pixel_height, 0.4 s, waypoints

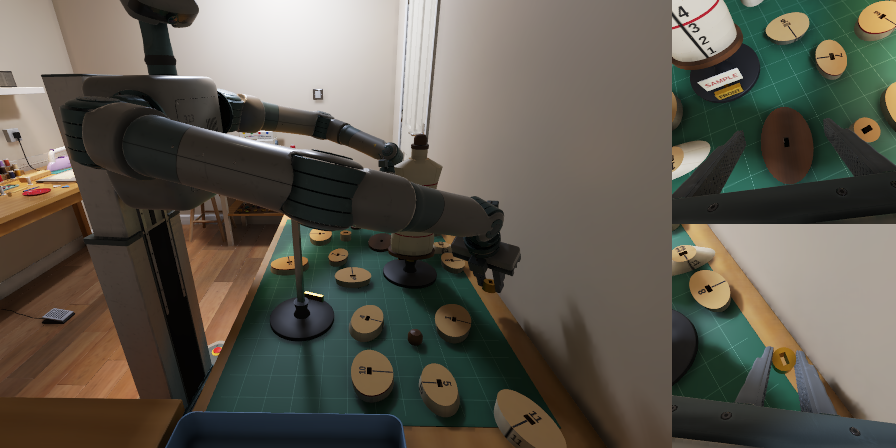R 371 460 685, 40 83 39, 72 -1 -70, 31. L 151 458 1044, -17 83 -53, -95 0 30, 112. Base. Camera 528, -1 40 92, 100 2 0

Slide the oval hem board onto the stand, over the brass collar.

R450241194502459500491 L381224070500500500500 B500500500
